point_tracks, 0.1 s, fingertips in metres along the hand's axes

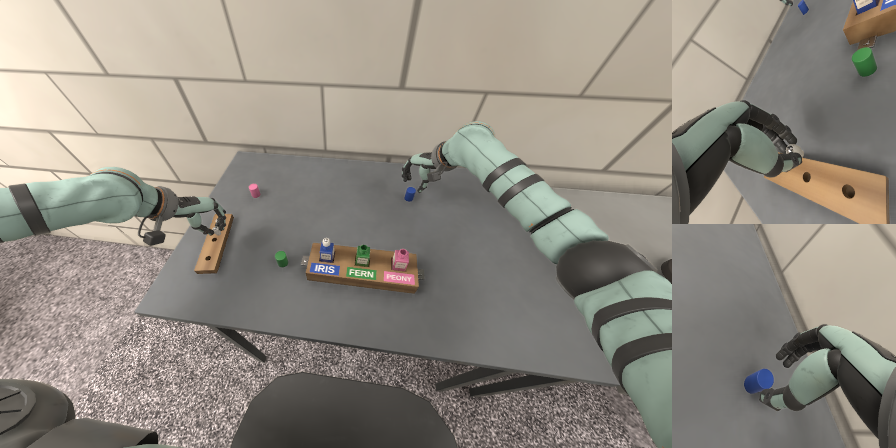R 214 -112 674, 1 62 79, -47 -69 55, 39, tips 12 13 104, 20 65 105, 6 65 105. L -283 10 573, 1 62 79, -65 60 -46, 9, tips 13 -28 104, 20 -50 105, 5 -50 105. Base. Head 8 45. Camera 523, -1 -62 -78
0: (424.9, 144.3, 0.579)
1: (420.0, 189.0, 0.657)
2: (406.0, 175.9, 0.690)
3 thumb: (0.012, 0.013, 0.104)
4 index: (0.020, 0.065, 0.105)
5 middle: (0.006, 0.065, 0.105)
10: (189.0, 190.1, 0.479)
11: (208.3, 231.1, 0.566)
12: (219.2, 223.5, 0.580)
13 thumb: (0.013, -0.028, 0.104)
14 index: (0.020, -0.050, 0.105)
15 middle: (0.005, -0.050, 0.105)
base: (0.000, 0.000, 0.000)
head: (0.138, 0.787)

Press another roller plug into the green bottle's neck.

0: (425.1, 144.4, 0.579)
1: (420.1, 189.0, 0.657)
2: (406.1, 176.0, 0.690)
4 index: (0.020, 0.066, 0.105)
10: (207.2, 185.2, 0.457)
11: (226.0, 227.3, 0.547)
12: (233.8, 222.2, 0.555)
13 thumb: (0.014, -0.041, 0.100)
14 index: (0.019, -0.042, 0.103)
15 middle: (0.005, -0.044, 0.103)
base: (0.000, 0.000, 0.001)
